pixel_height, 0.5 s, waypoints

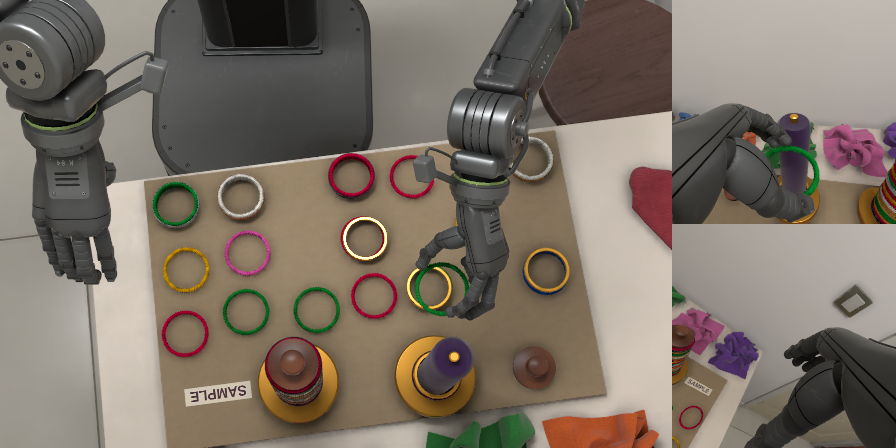R -206 901 236, 0 100 0, 2 0 -100, 81, tips 13 -10 103, 18 89 104, 3 90 105, -11 90 102, -24 88 86. L 129 1138 221, -49 78 -40, -57 6 82, 56, tips 12 -6 104, 20 -70 106, 6 -77 105, -9 -35 49, -18 -34 45. Camera 1370, 1 97 25, 100 -1 0

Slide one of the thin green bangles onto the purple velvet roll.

R105221468500500500500 L453351250500496500485t501494500i500499500m500506500r500500500l501501500
